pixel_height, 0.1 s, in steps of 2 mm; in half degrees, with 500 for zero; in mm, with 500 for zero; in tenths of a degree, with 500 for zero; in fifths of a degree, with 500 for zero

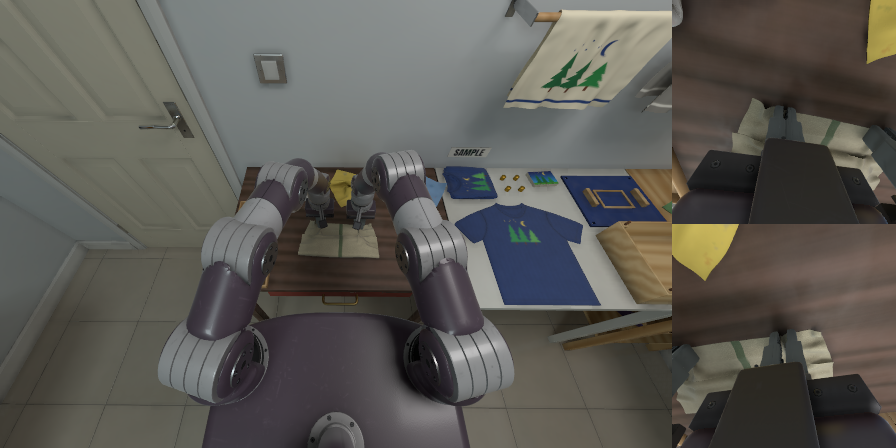R 84 823 522, 1 100 0, 100 -1 -2, 10. L -54 823 530, 0 100 1, 100 0 -1, 4. Base. Head 0 57. Camera 1616, 0 84 54, 100 0 0

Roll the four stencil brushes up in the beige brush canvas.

R357224395500500500497 L321223395500500500504 B500500500
